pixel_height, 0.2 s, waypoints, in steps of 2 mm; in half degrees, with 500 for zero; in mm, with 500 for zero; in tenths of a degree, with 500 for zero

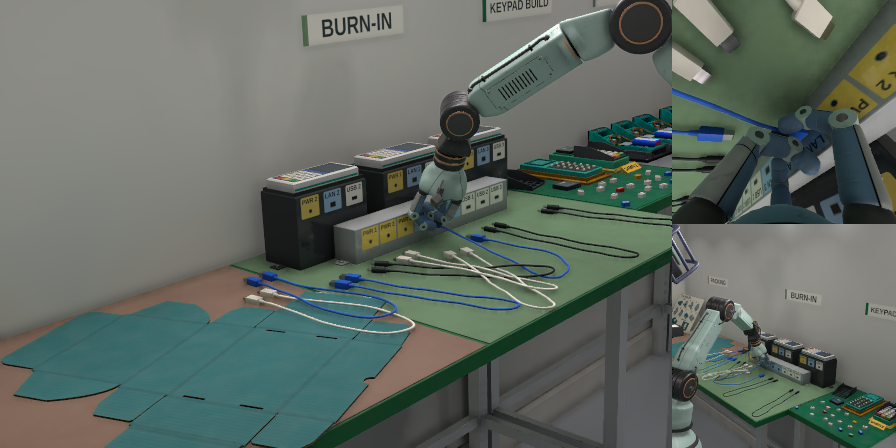R 163 511 1719, -19 94 28, -68 -33 66, 13, tips 0 27 98, 8 -3 126, -8 -3 126. Base. Camera 1338, -2 27 96, 100 6 0

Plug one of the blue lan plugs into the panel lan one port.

R427228413497500504487t500501501i490504497m510504497 B500500500
